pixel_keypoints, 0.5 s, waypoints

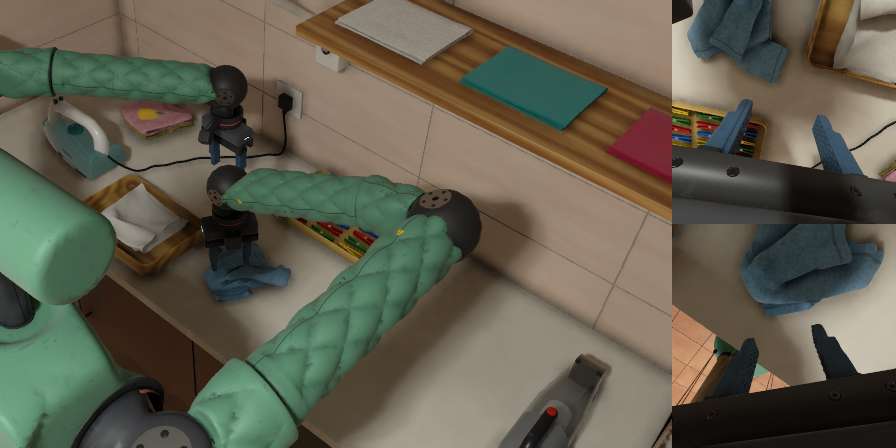R -226 81 1684, -8 73 67, 95 -15 27, 58. L -241 -129 1756, -8 73 68, -78 -47 41, 65. Base. Camera 1340, 8 -73 -68

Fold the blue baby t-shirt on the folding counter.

R396546543380606542414597541 L391347500 B500500500
